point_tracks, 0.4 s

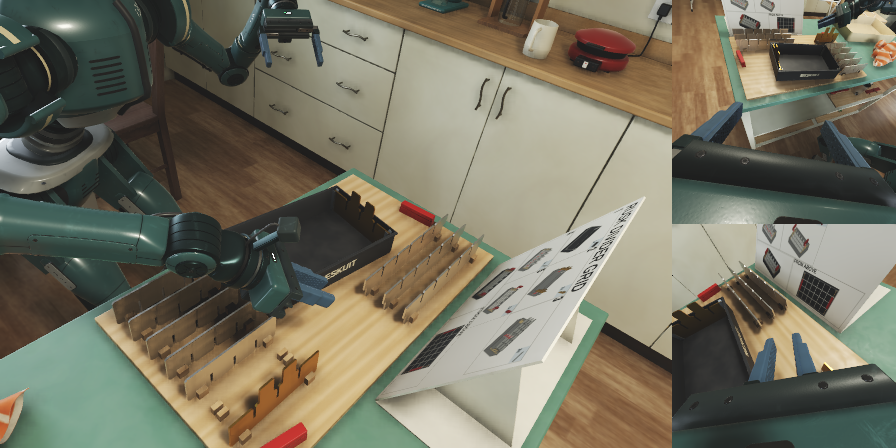R -22 97 679, 70 35 63, 32 63 -70, 24. L -95 -374 1072, 21 95 -22, -94 13 -33, 110. Base. Camera 633, 12 -76 -63
0: (253.2, 265.8, 0.604)
1: (315.6, 278.9, 0.695)
2: (324.7, 301.0, 0.664)
10: (283.9, 14.3, 1.098)
11: (265.5, 59.6, 1.050)
12: (320.5, 58.9, 1.093)
base: (0.000, 0.000, 0.000)

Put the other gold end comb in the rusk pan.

0: (234.5, 318.3, 0.542)
1: (293.7, 311.4, 0.648)
2: (310.7, 334.0, 0.623)
10: (283.9, 14.1, 1.098)
11: (265.6, 59.5, 1.050)
12: (320.6, 58.7, 1.093)
